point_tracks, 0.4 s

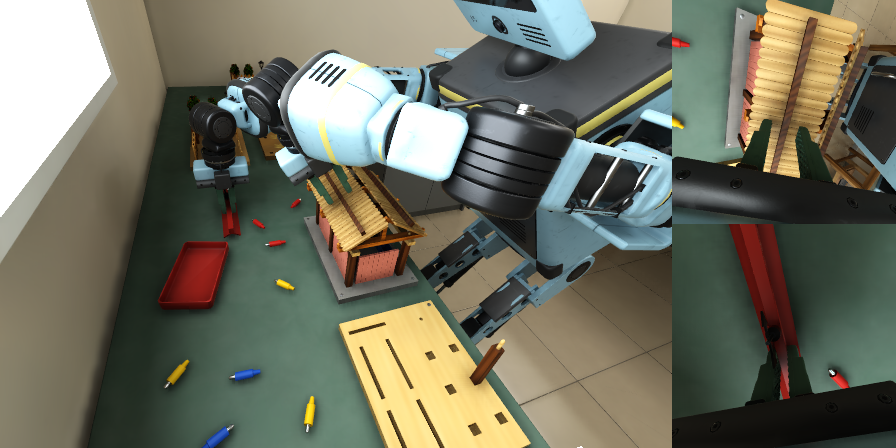R -261 -40 765, -6 79 61, 95 -15 28, 10. L 1 -61 589, 42 60 68, 85 -53 -6, 30. Base. Camera 1281, 7 -78 -62
0: (219.3, 161.4, 0.691)
1: (221.1, 207.2, 0.760)
2: (234.1, 205.6, 0.769)
10: (304.9, 140.4, 0.507)
11: (347.1, 183.2, 0.588)
12: (324.4, 197.3, 0.591)
base: (0.000, 0.000, 0.000)

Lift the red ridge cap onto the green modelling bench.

0: (219.5, 162.5, 0.693)
1: (222.2, 208.1, 0.762)
2: (233.7, 206.5, 0.769)
10: (307.2, 144.5, 0.513)
11: (348.8, 186.2, 0.594)
12: (326.3, 200.3, 0.596)
